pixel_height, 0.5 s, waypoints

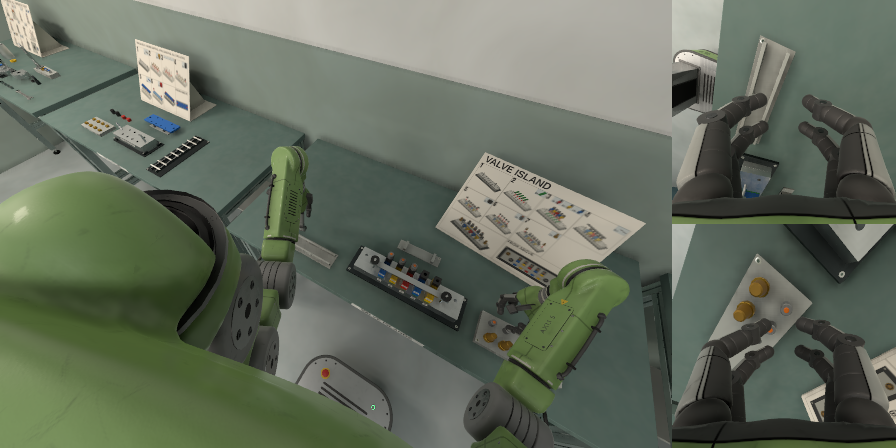R 481 703 174, -1 100 0, -16 0 99, 26, tips 18 -21 146, 18 21 147, -18 21 146, -18 -21 146. L -119 682 491, 0 100 0, 18 0 98, 38, tips 18 27 147, 18 -27 147, -18 -27 147, -18 27 147. Base. Camera 783, 0 82 57, 100 0 0

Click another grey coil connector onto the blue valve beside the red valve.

R520326058500500498501t500500500i500500500m500500500r500500500 L300219101500500500500i500500500m500500500r500500500 B500500500
